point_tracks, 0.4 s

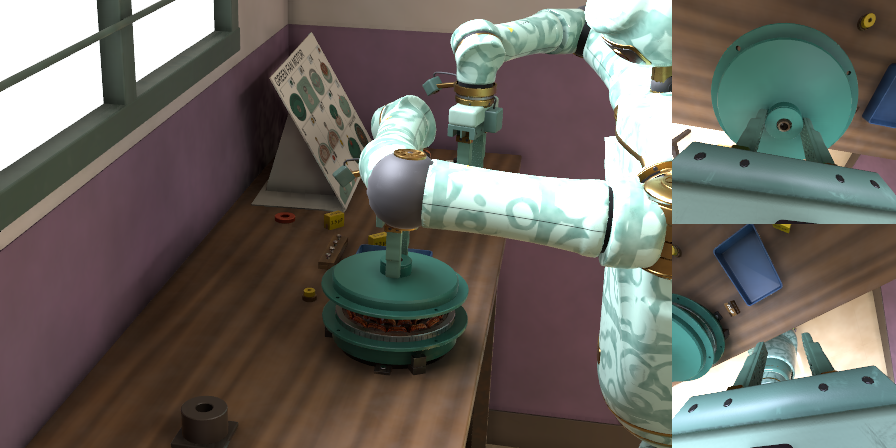R 224 -87 1869, -1 93 37, 45 -32 83, 49. L 91 57 1663, -3 93 36, 25 -34 91, 47. Base. Camera 801, 1 -93 -37
0: (473.5, 101.1, 1.825)
1: (461.9, 176.9, 1.840)
2: (476.5, 165.1, 1.897)
10: (399.8, 184.8, 1.620)
11: (400.3, 253.0, 1.693)
12: (391.5, 269.7, 1.633)
base: (0.000, 0.000, 0.000)

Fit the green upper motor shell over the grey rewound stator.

0: (473.6, 101.2, 1.825)
1: (462.0, 176.9, 1.840)
2: (476.6, 165.1, 1.897)
10: (399.2, 208.4, 1.634)
11: (399.0, 276.6, 1.701)
12: (391.8, 291.0, 1.651)
